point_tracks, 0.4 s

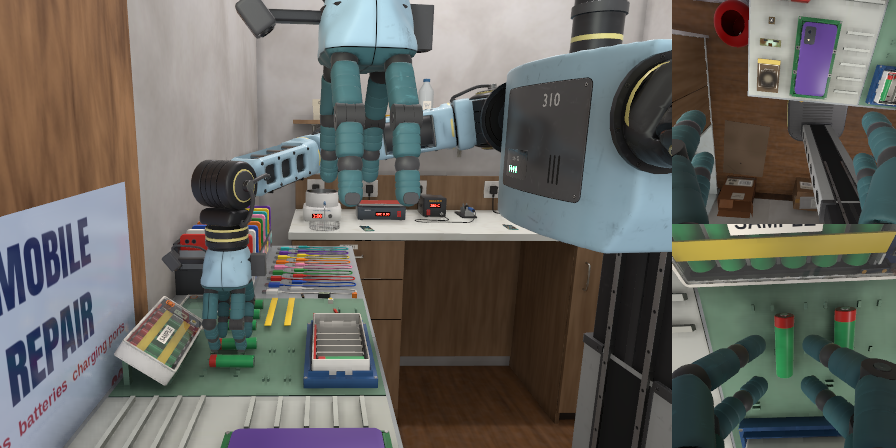R -153 162 703, 0 98 20, 0 -20 98, 27, tips 19 -21 131, 19 22 131, -19 22 131, -19 -21 131. L 20 -38 370, -1 98 20, -12 -20 97, 112, tips 19 66 131, 19 -66 131, -19 -66 131, -19 66 131. Base. Camera 351, 1 -98 -20
0: (226.9, 254.5, 0.679)
1: (226.8, 341.1, 0.680)
2: (233.6, 327.6, 0.726)
3: (0.019, -0.021, 0.131)
4: (0.019, 0.022, 0.131)
5: (-0.019, 0.022, 0.131)
6: (-0.019, -0.021, 0.131)
10: (364.6, 6.9, 0.347)
11: (348.3, 166.7, 0.435)
12: (378.8, 184.4, 0.306)
13: (0.019, 0.066, 0.131)
14: (0.019, -0.066, 0.131)
15: (-0.019, -0.066, 0.131)
16: (-0.019, 0.066, 0.131)
base: (0.000, 0.000, 0.000)

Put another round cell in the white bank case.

0: (227.3, 257.9, 0.680)
1: (226.6, 344.4, 0.681)
2: (233.5, 330.6, 0.727)
4: (0.019, 0.021, 0.131)
5: (-0.019, 0.021, 0.131)
10: (364.5, 7.2, 0.347)
11: (348.2, 166.7, 0.435)
12: (378.5, 184.5, 0.307)
